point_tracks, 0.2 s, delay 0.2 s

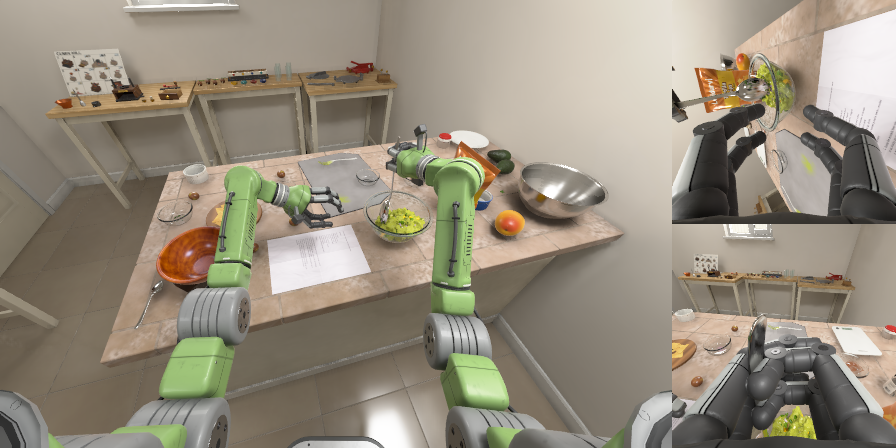R 157 -200 705, -34 -46 82, 93 -29 22, 0, tips 20 26 116, 18 -12 78, -18 -16 83, -18 17 115. L -10 -33 732, 83 25 50, -52 68 52, 42, tips 19 29 147, 18 -29 147, -18 -29 147, -18 29 147. Base. Head 0 45. Camera 643, 0 -71 -71
0: (417.2, 162.7, 0.607)
1: (388.0, 152.5, 0.703)
2: (394.2, 150.8, 0.708)
3: (0.020, 0.026, 0.116)
4: (0.018, -0.012, 0.078)
5: (-0.018, -0.016, 0.083)
6: (-0.018, 0.017, 0.115)
10: (294.0, 199.3, 0.672)
11: (326.2, 218.9, 0.748)
12: (337.1, 204.0, 0.716)
13: (0.019, 0.029, 0.147)
14: (0.018, -0.029, 0.147)
15: (-0.018, -0.029, 0.147)
16: (-0.018, 0.029, 0.147)
base: (0.000, 0.000, 0.000)
head: (0.000, 0.780)

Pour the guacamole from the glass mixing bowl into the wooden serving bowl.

0: (416.5, 163.5, 0.606)
1: (386.7, 153.4, 0.702)
2: (392.9, 151.8, 0.707)
3: (0.020, 0.032, 0.106)
4: (0.018, -0.017, 0.076)
5: (-0.018, -0.019, 0.088)
6: (-0.018, 0.026, 0.102)
10: (294.3, 199.2, 0.672)
11: (326.5, 218.8, 0.748)
12: (337.3, 204.0, 0.717)
13: (0.019, 0.028, 0.147)
16: (-0.018, 0.028, 0.147)
base: (0.000, 0.000, 0.001)
